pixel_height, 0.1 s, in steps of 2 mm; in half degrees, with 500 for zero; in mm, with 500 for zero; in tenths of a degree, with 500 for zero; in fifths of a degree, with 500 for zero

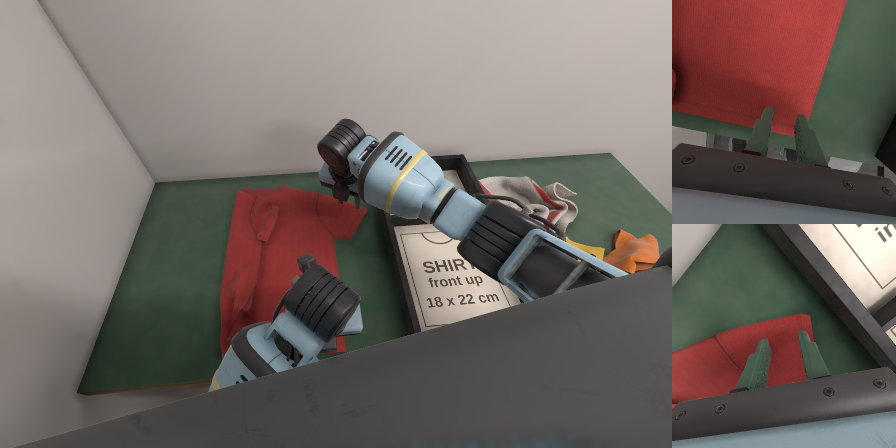R 34 555 504, 11 97 22, 91 0 -42, 34. L -21 560 191, -2 99 17, 99 1 11, 27. Base. Head -15 52. Camera 1399, 0 79 61, 100 0 0

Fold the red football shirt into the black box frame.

R351200419500500500500 L325331418 B500500500
